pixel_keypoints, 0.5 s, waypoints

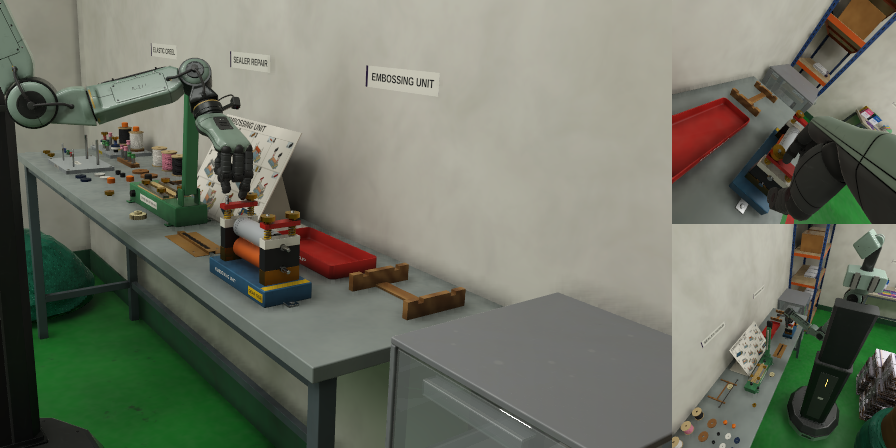R -224 -78 1588, -3 97 25, 65 22 -73, 26, tips 20 27 148, 19 92 150, 8 53 90, -13 49 80. Base. Camera 534, 3 -96 -26

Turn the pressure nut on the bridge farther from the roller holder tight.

R415364506410443504420447507t500500500i501492499m500500500r500500500 B500500501
